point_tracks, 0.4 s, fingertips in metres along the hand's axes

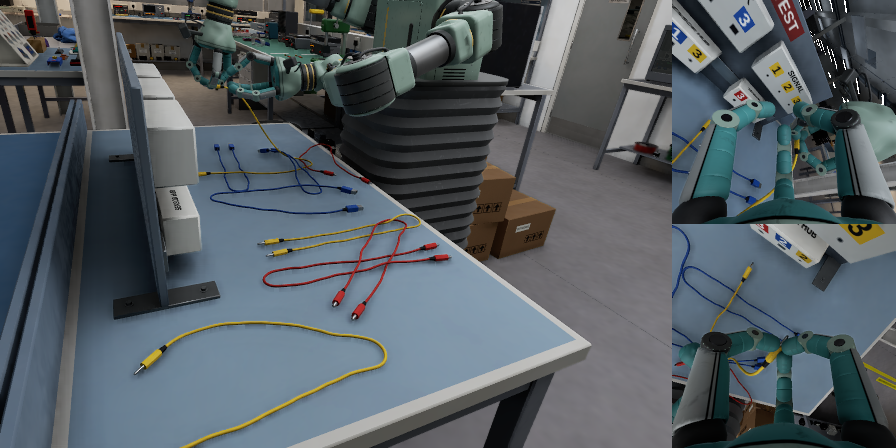R -306 -328 1022, -26 89 38, -43 -46 78, 4, tips 0 -14 132, 5 3 132, -9 6 131. L -228 -317 949, -96 15 -26, -1 -88 -47, 25, tips 0 21 146, 18 -10 146, -18 -10 146. Base. Camera 384, 8 -89 -46
0: (215.6, 33.9, 0.977)
1: (208.8, 87.6, 1.013)
2: (206.8, 85.5, 1.032)
3 thumb: (0.000, -0.014, 0.132)
4 index: (0.005, 0.003, 0.132)
5 middle: (-0.009, 0.006, 0.131)
10: (286.0, 77.6, 0.980)
11: (231.8, 70.3, 0.939)
12: (234.3, 91.3, 0.960)
13 thumb: (0.000, 0.021, 0.146)
14 index: (0.018, -0.010, 0.146)
15 middle: (-0.018, -0.010, 0.146)
base: (0.000, 0.000, 0.000)

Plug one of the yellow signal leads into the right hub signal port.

0: (215.5, 33.9, 0.977)
1: (208.5, 87.5, 1.015)
2: (206.8, 85.7, 1.030)
3 thumb: (0.000, -0.007, 0.129)
4 index: (0.005, -0.002, 0.130)
5 middle: (-0.005, 0.000, 0.126)
10: (285.6, 73.6, 1.016)
11: (233.2, 67.8, 0.981)
12: (236.2, 88.1, 1.003)
